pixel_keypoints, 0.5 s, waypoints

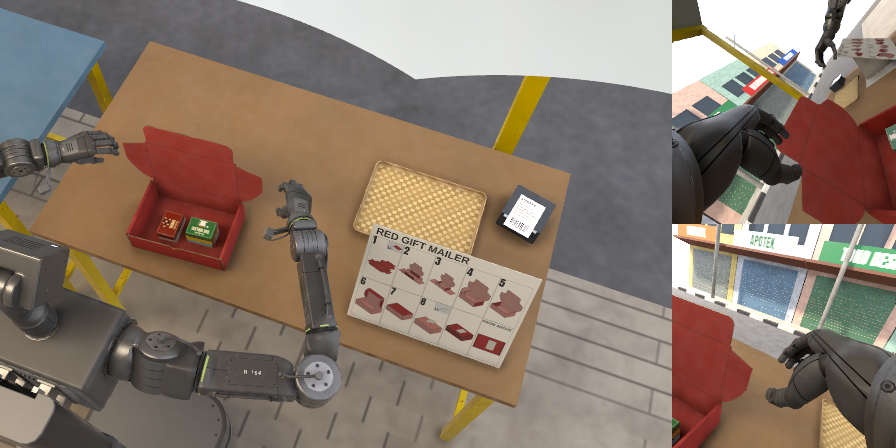R -131 -57 1628, -45 -4 89, 20 -98 6, 38, tips 12 15 104, 18 64 106, 3 65 105, -11 64 102, -23 67 92. L -554 -165 1652, 46 4 89, -83 37 41, 38, tips 12 -14 104, 18 -65 105, 3 -65 105, -11 -65 102, -23 -67 92. Base. Camera 2533, 4 -45 -89

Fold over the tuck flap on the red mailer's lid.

R470482533438478524452444522t500500500i500500500m500500500r500500500l500501500 L237349469276373467291347461t501502500i500499500m500500500r500499500l500499500 B500500500
